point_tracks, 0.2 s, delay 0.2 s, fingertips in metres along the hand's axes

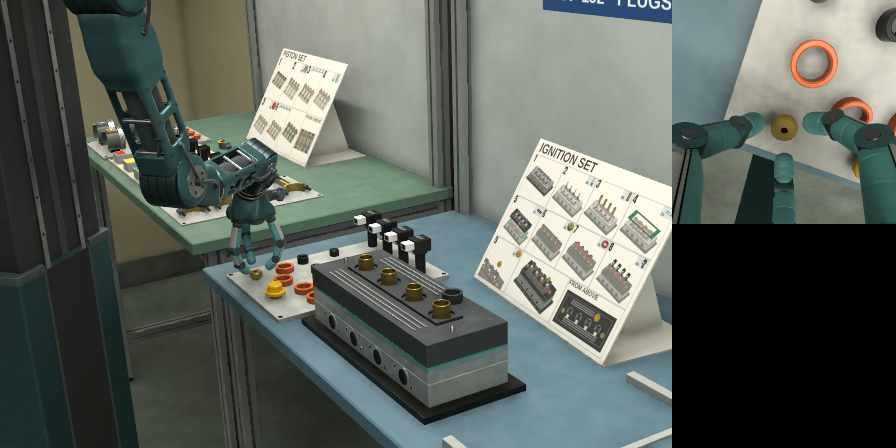R -163 78 1896, 6 94 32, 37 28 -89, 39, tips 0 -28 152, 24 14 153, -24 14 153. Base. Camera 715, -6 -94 -33
0: (249.3, 205.0, 1.857)
1: (250.2, 256.9, 1.922)
2: (258.7, 266.3, 1.870)
3 thumb: (0.000, -0.028, 0.152)
4 index: (0.024, 0.014, 0.153)
5 middle: (-0.024, 0.014, 0.153)
base: (0.000, 0.000, 0.000)

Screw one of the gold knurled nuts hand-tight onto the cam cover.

0: (249.9, 213.2, 1.862)
1: (252.0, 266.0, 1.920)
2: (258.2, 272.9, 1.882)
3 thumb: (0.000, -0.021, 0.153)
4 index: (0.016, 0.009, 0.153)
5 middle: (-0.016, 0.009, 0.153)
